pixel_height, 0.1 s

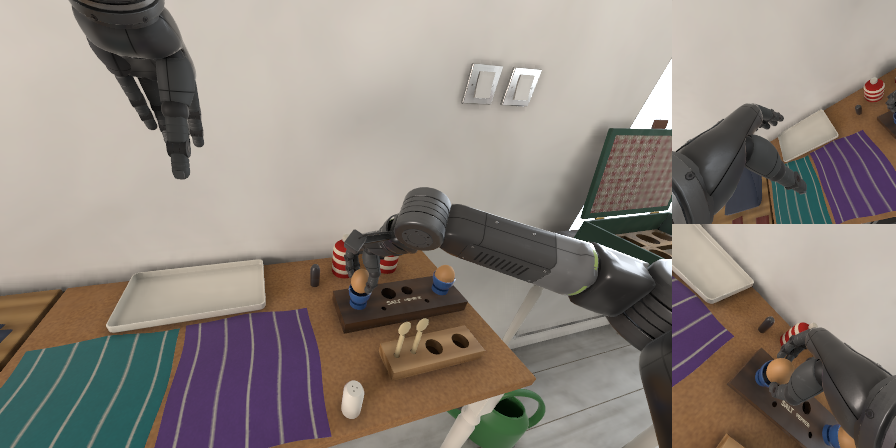R 78 378 423, 0 100 0, -45 0 89, 38, tips 16 19 124, 24 71 125, 6 71 126, -10 43 57, -22 41 52. L -166 96 310, 0 100 0, 32 0 -95, 96, tips 15 12 123, 21 -106 124, 4 -106 125, -13 -107 122, -28 -104 102. Base. Head -19 19. Camera 479, 3 51 86, 100 -7 0

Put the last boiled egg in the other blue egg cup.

R360279096500500500486t500507499i500497500m500496499r500500500l500500500 L186149384 B500500500
